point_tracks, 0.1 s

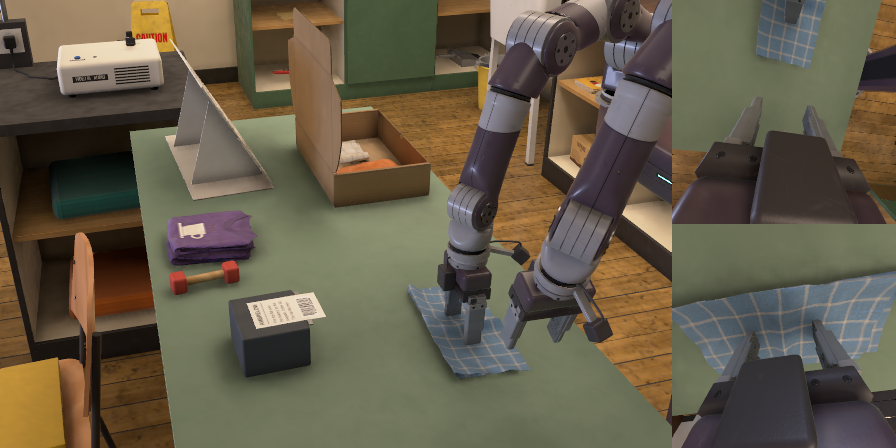R 217 169 1397, 0 88 47, -24 -45 86, 78. L 276 154 1146, -8 65 75, 97 -11 20, 60. Base. Camera 815, -1 -89 -47
0: (466.6, 261.1, 1.341)
1: (472.4, 337.7, 1.355)
2: (451.1, 306.0, 1.439)
10: (555.9, 281.0, 1.056)
11: (557.5, 328.4, 1.154)
12: (505.0, 336.1, 1.138)
base: (0.000, 0.000, 0.000)

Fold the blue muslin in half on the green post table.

0: (466.3, 262.1, 1.343)
1: (472.0, 339.1, 1.357)
2: (449.9, 305.5, 1.444)
10: (555.6, 281.3, 1.056)
11: (557.3, 328.6, 1.154)
12: (504.7, 336.4, 1.138)
